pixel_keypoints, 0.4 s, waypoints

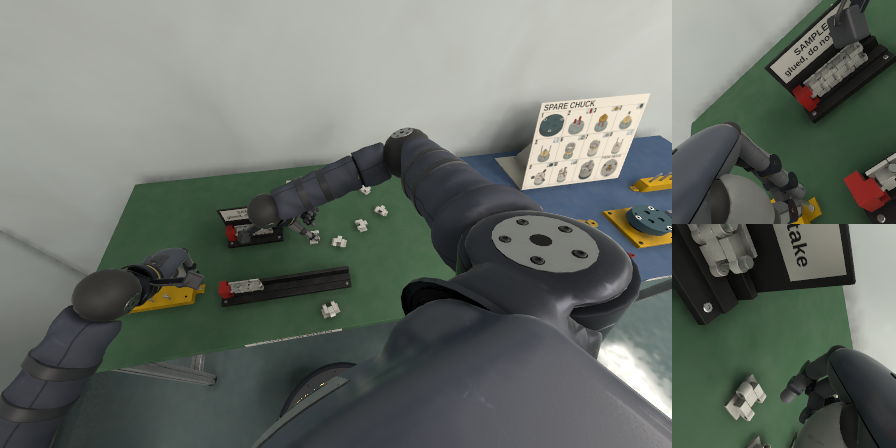R -66 18 722, 59 53 61, -18 -65 74, 29, tips 15 17 124, 15 77 126, 6 43 72, -10 41 63, -22 40 56. L -336 128 572, -5 58 81, 16 81 -57, 0, tips 15 -39 125, 24 -51 126, 7 -55 126, -10 -41 59, -21 -41 53. Base. Head -39 54. Camera 650, 0 -59 -81

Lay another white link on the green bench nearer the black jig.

R452469513485516453481508480t500499500i500500500m501501502r500500503l500500502 L357537507378581506379569506t501493498i499503499m500504498r500500500l500500500 E501500
